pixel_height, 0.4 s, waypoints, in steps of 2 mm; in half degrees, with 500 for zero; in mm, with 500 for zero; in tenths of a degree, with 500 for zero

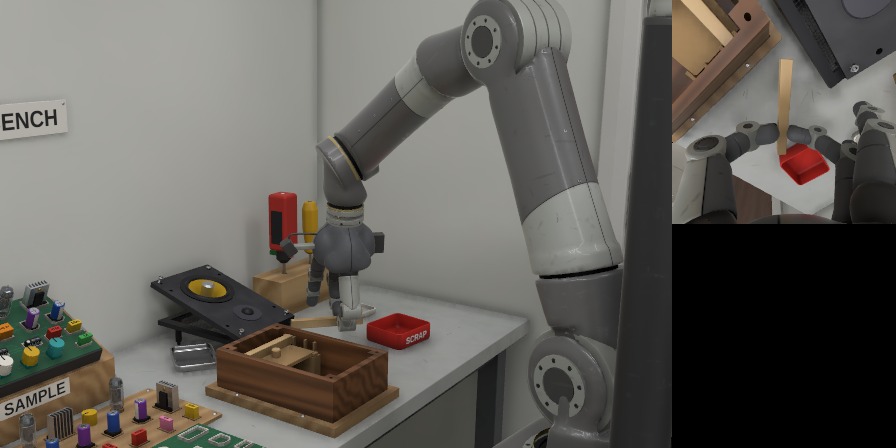R 11 479 1358, -3 99 13, -20 -13 97, 8, tips 0 -18 157, 30 98 175, 0 13 159, -30 99 175. Base. Camera 1341, 0 23 97, 100 -1 0

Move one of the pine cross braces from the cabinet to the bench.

R342349404501504500492t500503498i500500500m500497498r500500500 B500500500
